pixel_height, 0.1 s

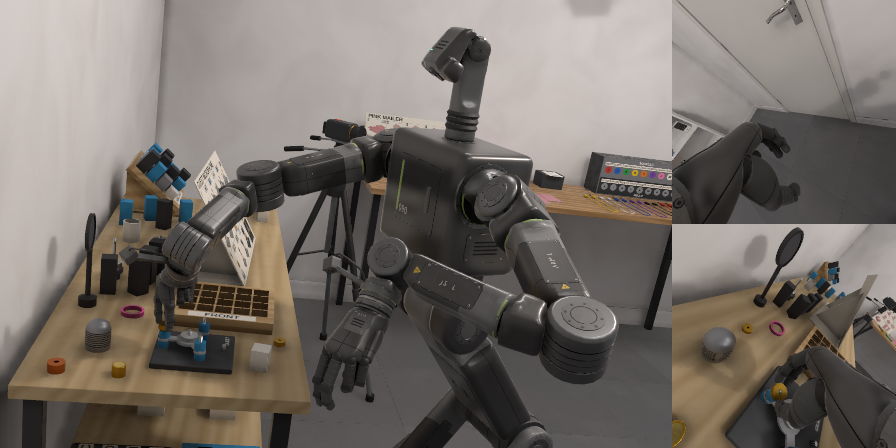R -258 621 1321, 0 100 0, -32 0 95, 21, tips 9 29 124, 26 63 125, 6 67 125, -11 43 56, -22 42 51. L 78 557 1006, 0 100 0, 50 0 86, 45, tips 15 -17 124, 24 -77 126, 7 -76 126, -10 -40 66, -22 -39 60. Base. Camera 690, 4 27 96, 99 -14 0

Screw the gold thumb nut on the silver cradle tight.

R165314081500492500509t501494500i499505500m500506500r500499501l501499500 L335391133500500500501t500500500i500501499m500500499r500500500l500500500 B500500500
